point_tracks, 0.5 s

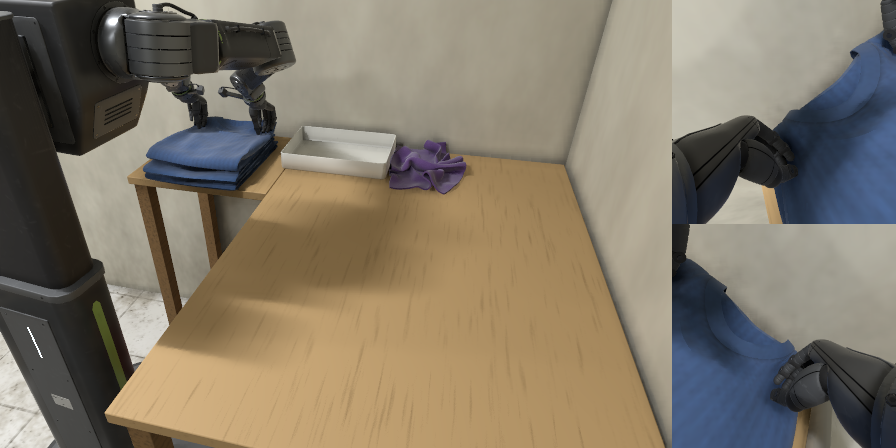R -232 -283 1466, -2 87 49, 24 -47 85, 5, tips 13 31 105, 18 48 105, 3 48 105, -11 49 102, -23 50 92. L -420 -310 1505, -1 88 48, -24 46 -85, 5, tips 13 -30 105, 18 -47 105, 4 -47 105, -10 -49 102, -23 -51 92. Base. Camera 612, 0 -84 -54
0: (256.2, 89.4, 1.408)
1: (256.9, 130.6, 1.455)
2: (259.9, 128.1, 1.476)
3: (0.013, 0.031, 0.105)
4: (0.018, 0.048, 0.105)
5: (0.003, 0.048, 0.105)
6: (-0.011, 0.049, 0.102)
7: (-0.023, 0.050, 0.092)
10: (194.9, 84.1, 1.447)
11: (197.8, 124.4, 1.495)
12: (201.6, 122.1, 1.516)
13: (0.013, -0.030, 0.105)
14: (0.018, -0.047, 0.105)
15: (0.004, -0.047, 0.105)
16: (-0.010, -0.049, 0.102)
17: (-0.023, -0.051, 0.092)
base: (0.000, 0.000, 0.000)

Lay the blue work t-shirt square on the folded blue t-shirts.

0: (257.3, 89.0, 1.416)
1: (257.7, 130.2, 1.462)
2: (261.2, 127.3, 1.487)
3: (0.013, 0.030, 0.105)
4: (0.018, 0.052, 0.106)
5: (0.004, 0.051, 0.107)
7: (-0.023, 0.051, 0.092)
10: (196.3, 83.7, 1.457)
11: (198.8, 124.0, 1.502)
12: (203.3, 121.3, 1.527)
13: (0.013, -0.031, 0.104)
14: (0.018, -0.053, 0.106)
15: (0.003, -0.051, 0.106)
16: (-0.011, -0.049, 0.102)
17: (-0.023, -0.051, 0.091)
